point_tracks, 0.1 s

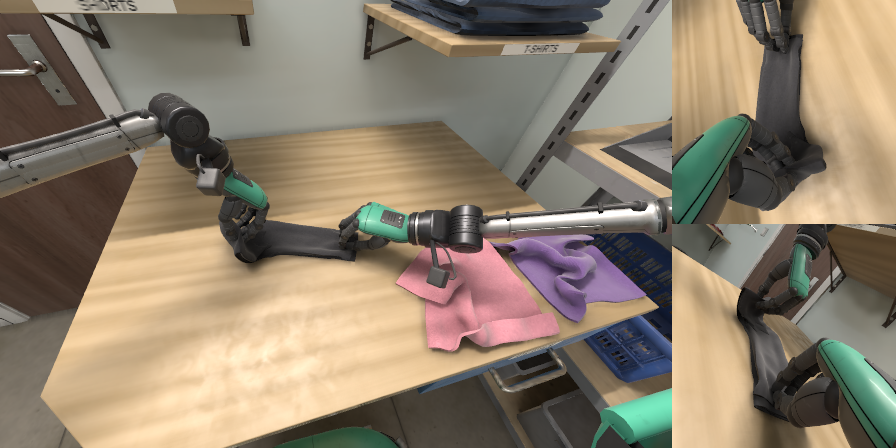R 26 43 533, -50 44 75, -79 -59 -18, 0, tips 15 45 122, 21 56 126, 4 54 125, -13 49 122, -27 51 109. L -183 21 483, -37 76 53, -77 6 -63, 4, tips 15 -38 123, 21 -56 125, 4 -57 125, -13 -52 122, -28 -53 109. Base. Head -12 36. Camera 1233, 4 -68 -73
0: (384.7, 217.4, 0.443)
1: (351.2, 246.3, 0.535)
2: (343.7, 240.8, 0.531)
3: (0.015, 0.045, 0.122)
4: (0.021, 0.056, 0.126)
5: (0.004, 0.054, 0.125)
6: (-0.013, 0.049, 0.122)
7: (-0.027, 0.051, 0.109)
10: (251.1, 179.9, 0.419)
11: (231.9, 234.5, 0.475)
12: (244.7, 233.4, 0.491)
13: (0.015, -0.038, 0.123)
14: (0.021, -0.056, 0.125)
15: (0.004, -0.057, 0.125)
16: (-0.013, -0.052, 0.122)
17: (-0.028, -0.053, 0.109)
base: (0.000, 0.000, 0.000)
head: (-0.211, 0.630)

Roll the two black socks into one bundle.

0: (384.5, 218.5, 0.446)
1: (351.6, 247.4, 0.537)
2: (343.8, 241.7, 0.534)
3: (0.015, 0.038, 0.125)
4: (0.021, 0.055, 0.126)
10: (262.9, 179.8, 0.429)
11: (237.0, 232.4, 0.479)
12: (247.5, 232.5, 0.492)
13: (0.017, -0.050, 0.119)
14: (0.020, -0.048, 0.122)
15: (0.004, -0.053, 0.123)
